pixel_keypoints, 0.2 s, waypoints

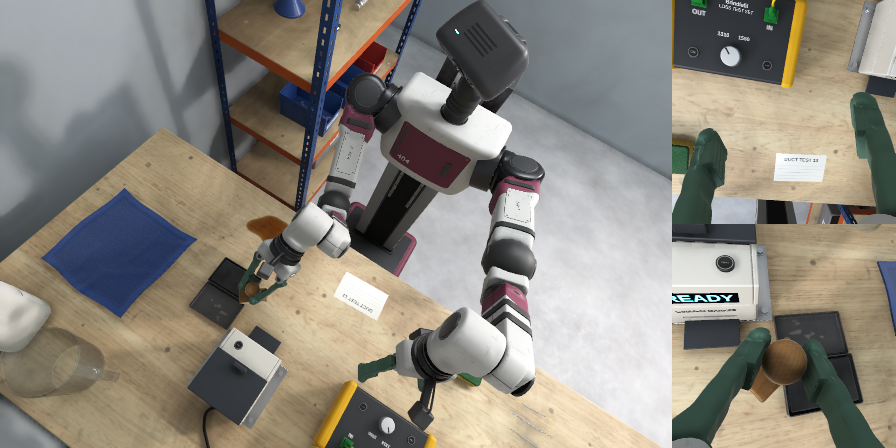R -181 143 789, -63 69 36, -65 -72 24, 24. L 101 265 638, -34 55 77, -94 -25 -24, 100. Camera 1821, 16 -43 -89

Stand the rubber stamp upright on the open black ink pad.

R442543506408592517405580512 L593698500
